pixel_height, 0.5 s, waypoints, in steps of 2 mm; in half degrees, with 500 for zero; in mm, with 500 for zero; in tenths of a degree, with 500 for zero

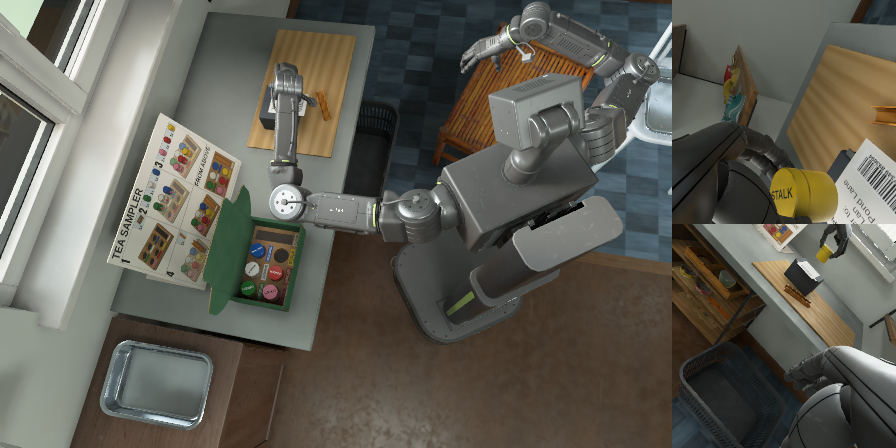R 310 1150 819, 0 100 0, -100 0 6, 81, tips 13 -10 103, 18 89 104, 3 90 105, -11 90 102, -24 88 86. L -262 1104 770, -43 89 13, -18 5 -98, 35, tips 13 -16 104, 20 -64 105, 5 -63 105, -9 -36 47, -18 -35 42. Base. Camera 2095, -10 95 30, 99 10 0

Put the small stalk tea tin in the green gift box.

R480068473500500500500t500500500i500500500m500500500r500500500l500500500 L284085496500500500485t501483496i499510498m500508498r500500500l500500500 B437452658
